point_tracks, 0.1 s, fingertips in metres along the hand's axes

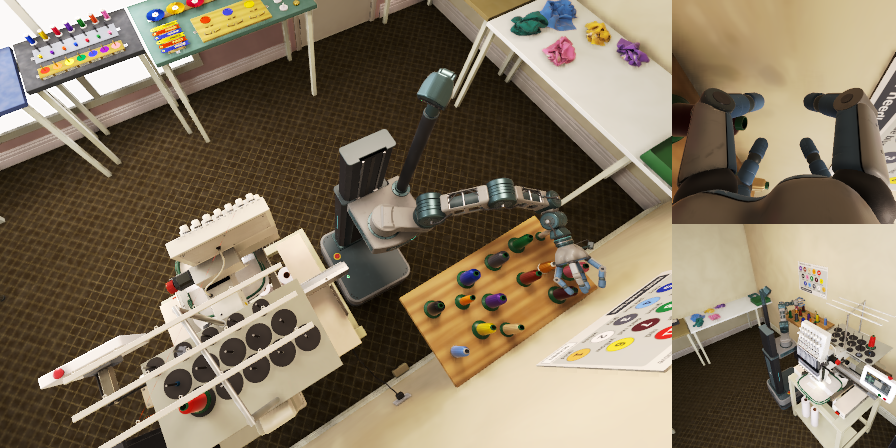R 905 229 1178, 26 93 -26, -66 -3 -75, 76, tips 0 -48 158, 47 0 157, 0 47 157, -48 0 157. Base. Camera 1338, 1 -38 -93
0: (569.1, 254.5, 1.210)
1: (585.1, 284.5, 1.214)
2: (583.0, 287.7, 1.142)
3 thumb: (0.000, -0.048, 0.158)
4 index: (0.047, 0.000, 0.157)
5 middle: (0.000, 0.047, 0.157)
6 ring: (-0.048, 0.000, 0.157)
base: (0.000, 0.000, 0.000)

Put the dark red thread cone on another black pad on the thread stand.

0: (568.4, 254.8, 1.214)
1: (584.3, 284.7, 1.219)
2: (582.2, 287.9, 1.146)
4 index: (0.048, 0.000, 0.157)
5 middle: (0.000, 0.048, 0.157)
